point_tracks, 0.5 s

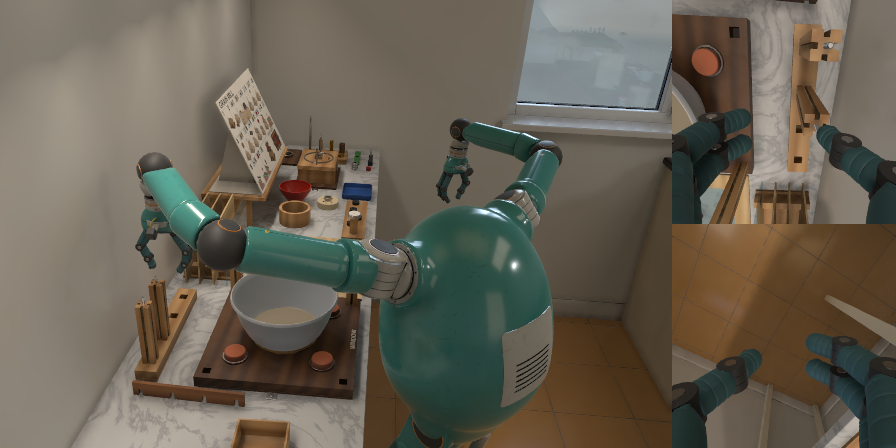R 391 -93 2062, -3 89 46, -88 19 -43, 34, tips 0 -26 145, 12 25 146, -12 25 146. L -389 91 1409, -2 89 46, -100 -6 7, 51, tips 0 35 146, 12 -34 146, -12 -33 147. Base. Camera 1847, 3 -89 -46
0: (455.6, 162.0, 2.006)
1: (457.6, 193.9, 2.073)
2: (444.7, 196.6, 2.050)
3: (0.000, -0.026, 0.145)
4: (0.012, 0.025, 0.146)
5: (-0.012, 0.025, 0.146)
10: (160.0, 215.9, 1.354)
11: (150.8, 261.5, 1.411)
12: (181.1, 263.4, 1.407)
13: (0.000, 0.035, 0.146)
14: (0.012, -0.034, 0.146)
15: (-0.012, -0.033, 0.147)
base: (0.000, 0.000, 0.000)

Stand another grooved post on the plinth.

0: (455.6, 162.0, 2.006)
1: (457.5, 193.8, 2.073)
2: (444.6, 196.6, 2.050)
10: (133.1, 235.1, 1.294)
11: (123.9, 282.0, 1.350)
12: (156.0, 284.0, 1.347)
14: (0.012, -0.033, 0.146)
